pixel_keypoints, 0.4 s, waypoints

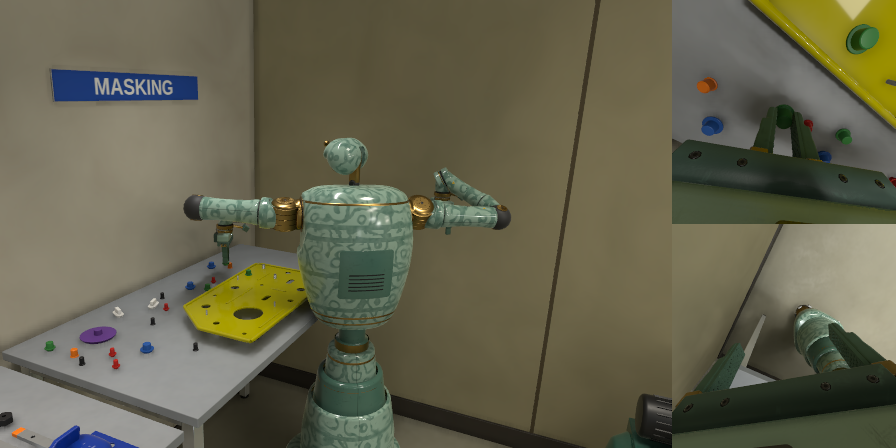R 433 17 2133, -3 97 25, 37 24 -90, 110. L -459 147 2133, -3 96 26, 3 27 -96, 19. Base. Camera 794, 3 -97 -26

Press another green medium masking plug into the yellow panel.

R604462500594499500611510500 L423503491423545495424543486 B500500500
